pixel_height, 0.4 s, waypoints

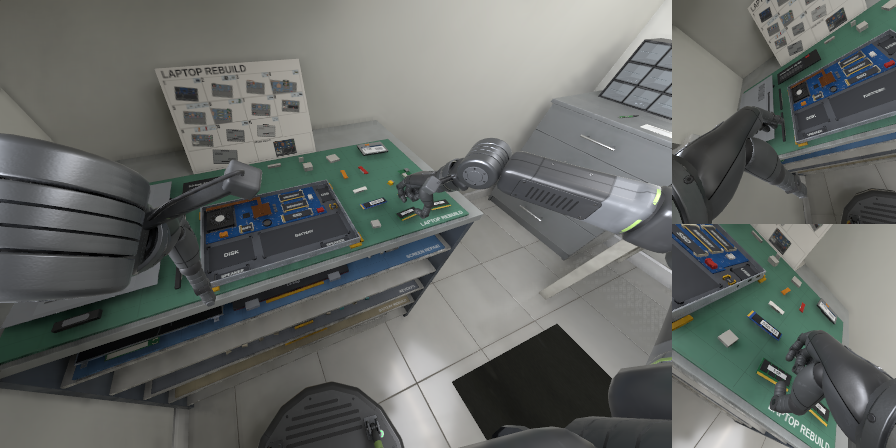R 211 422 440, -1 100 0, -49 0 87, 21, tips 16 22 106, 17 72 108, 6 43 75, -10 40 66, -21 39 60. L -195 286 172, 0 100 0, 59 1 -81, 96, tips 15 12 123, 21 -106 124, 4 -106 125, -13 -107 122, -28 -104 102. Base. Head -11 41. Camera 458, 2 74 67, 100 -2 0

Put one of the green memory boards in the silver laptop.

R407213012501501499500t500500500i500500500m500500500r500500500l501499500 L195264172500500500500 B500500500
